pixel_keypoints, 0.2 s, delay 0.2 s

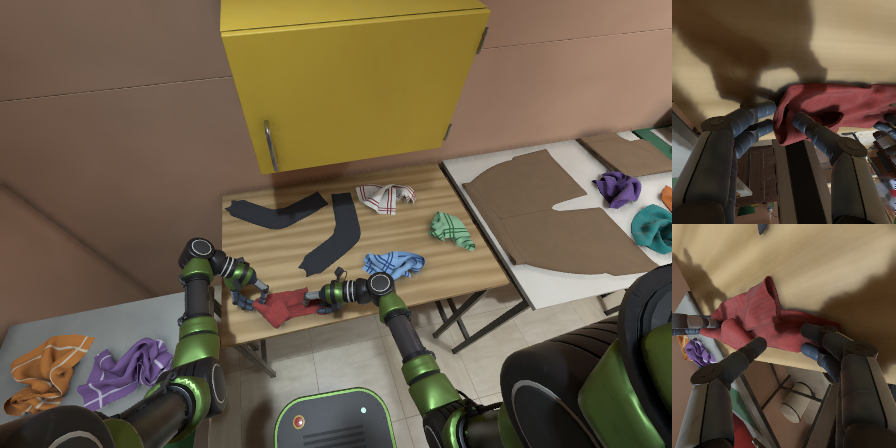R -66 248 887, -59 44 68, 81 38 45, 37, tips 0 -28 146, 12 26 147, -12 26 147. L -247 241 890, 25 79 55, 96 -29 -2, 18, tips 0 18 145, 12 -17 146, -12 -17 146. Base. Head -9 54. Camera 1678, 0 -58 -81

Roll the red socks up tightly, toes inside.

R501602502469615500486623504t500500500i500505500m500504501 L400566465425604467410612467t500507500i500494500m500493500 B500500500 E500500
